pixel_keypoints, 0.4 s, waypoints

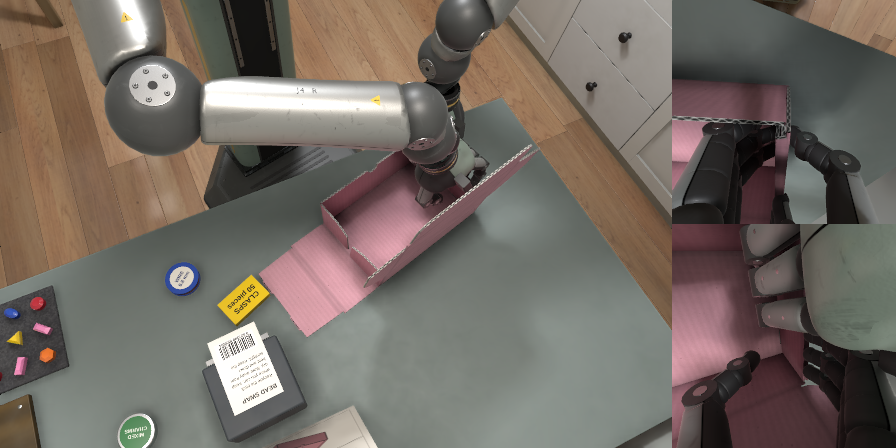R 201 -70 866, 35 20 91, 71 -69 -13, 46, tips 0 -35 145, 23 29 147, 0 28 147, -23 28 146. L 185 -117 934, 11 56 82, 80 -54 26, 3, tips 0 10 144, 23 -12 145, 0 -11 145, -23 -10 145. Base. Camera 835, 0 -42 -91

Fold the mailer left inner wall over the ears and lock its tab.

R601410507598461506623425508t500500500i500494499m500500500r500503500 L602336500601402500595410502t500478488i500508497m500512495r500515494 B500500500
